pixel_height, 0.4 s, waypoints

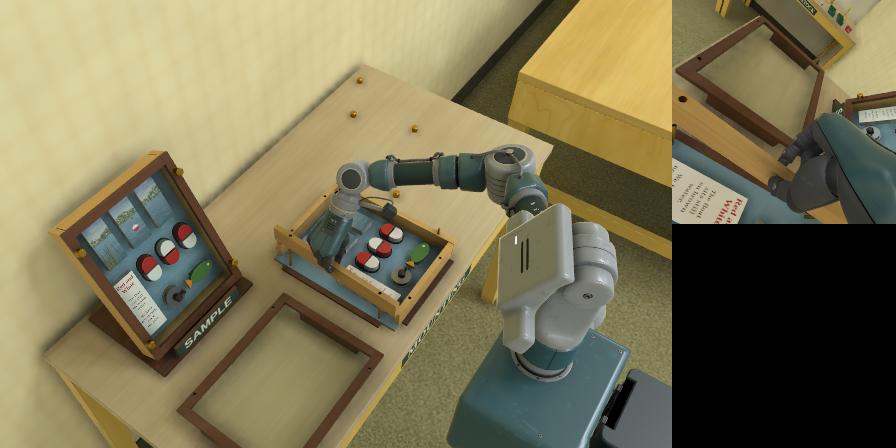R -6 1211 873, 1 100 1, -59 2 -81, 3, tips 16 33 124, 16 57 125, 6 45 63, -10 43 56, -22 42 51. Base. Camera 1326, 0 77 63, 100 0 0

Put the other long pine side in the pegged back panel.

R332266108500500501497t502513496i502488496m500500500r500499500l500500500 B500500500
